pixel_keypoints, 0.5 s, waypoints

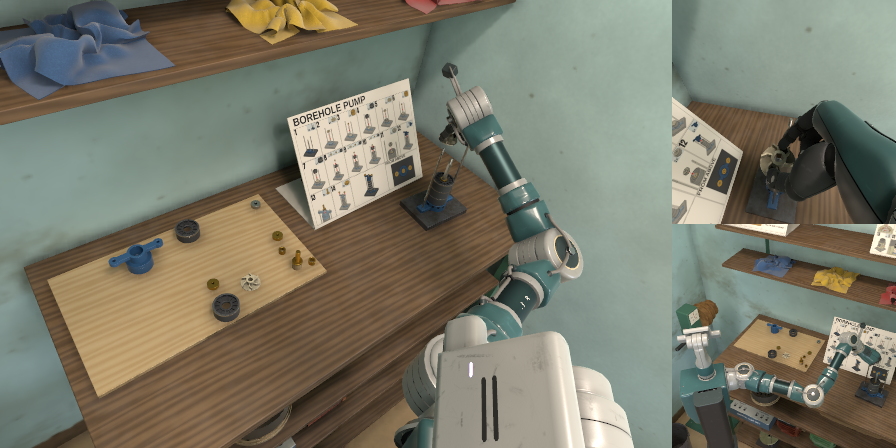R 283 -217 1102, -34 26 91, 88 -27 40, 16, tips 15 25 124, 16 67 126, 7 45 63, -10 43 56, -22 41 51. Base. Camera 886, 12 -68 -72

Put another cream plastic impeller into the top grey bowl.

R656333515623367519629365512t501511497i501489496m500500500r500500500l501499500 B500500500
